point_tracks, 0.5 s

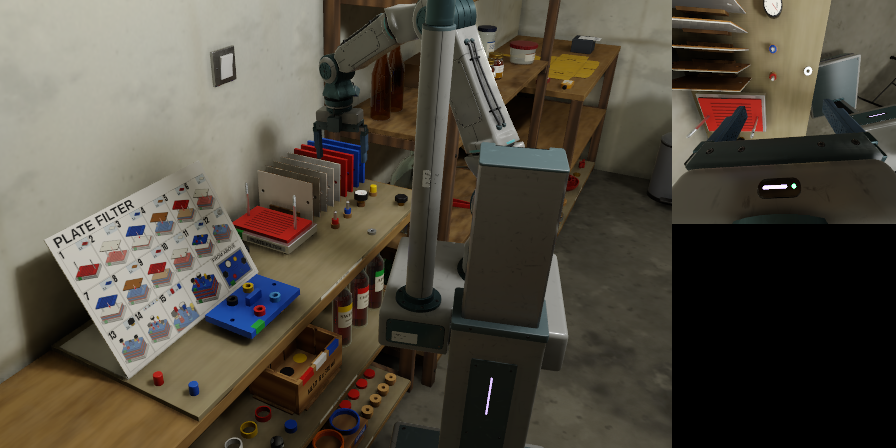R 14 -175 1579, 5 88 47, 93 13 -35, 110. Base. Camera 833, 0 -88 -48
0: (338.3, 108.7, 1.524)
1: (317.3, 152.0, 1.602)
2: (364.7, 156.7, 1.557)
base: (0.000, 0.000, 0.000)

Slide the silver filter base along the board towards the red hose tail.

0: (295.8, 128.5, 1.482)
1: (276.1, 169.6, 1.567)
2: (320.5, 179.4, 1.511)
